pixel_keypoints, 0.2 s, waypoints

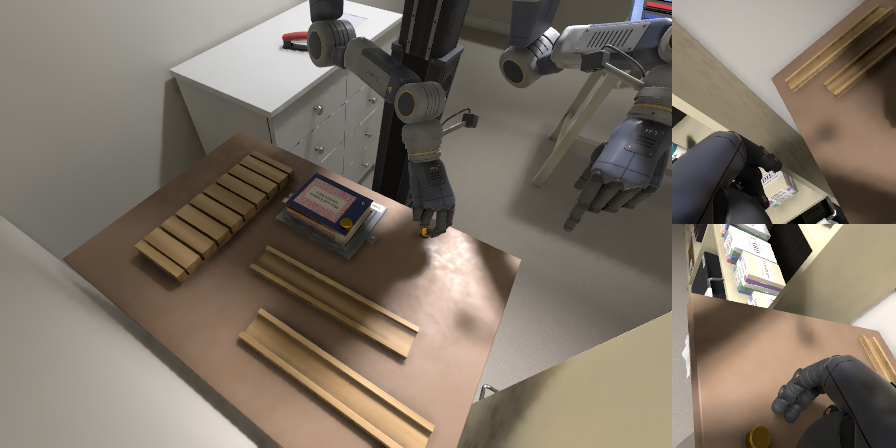R 195 -9 669, -1 61 79, 28 76 -59, 34, tips 16 22 125, 24 71 125, 7 71 126, -10 41 66, -21 39 60. L 389 -34 513, -1 61 79, 55 -66 51, 63, tips 15 7 124, 15 -99 126, 6 -44 74, -10 -40 66, -21 -39 59. Base. Camera 571, 1 -61 -79

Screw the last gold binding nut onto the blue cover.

R608432503587480500597506505t500500500i501501500m500499500l500500500 L794378500742443503734493498t500500500i500499500m500500500r500499500l500500500
